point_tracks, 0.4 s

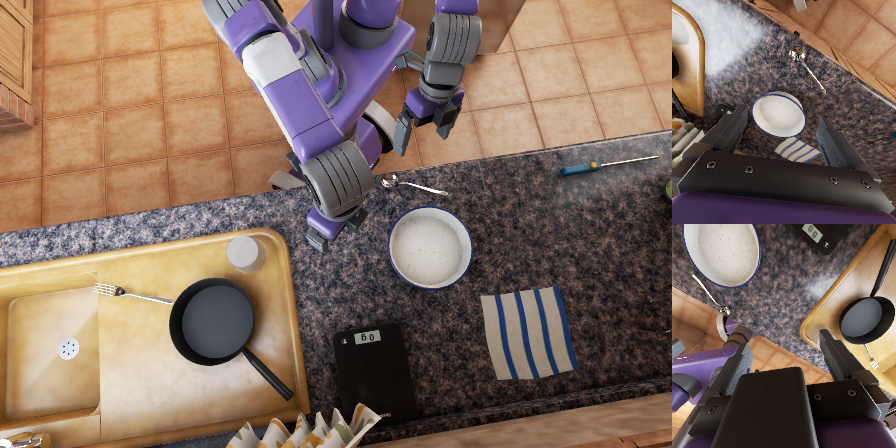R 4 -4 729, 1 24 97, -59 79 -19, 94. L 171 -170 839, -5 52 85, 88 -38 28, 94. Camera 1047, -1 -24 -97
0: (336.9, 200.6, 0.613)
1: (356.0, 195.6, 0.740)
2: (317.6, 247.2, 0.718)
10: (435.6, 90.6, 0.737)
11: (443.7, 129.2, 0.855)
12: (396.7, 147.5, 0.823)

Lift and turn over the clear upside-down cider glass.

0: (336.7, 200.5, 0.613)
1: (355.8, 195.5, 0.740)
2: (317.4, 247.1, 0.718)
10: (384.3, 116.7, 0.788)
11: (394.5, 168.5, 0.885)
12: (342.0, 164.5, 0.860)
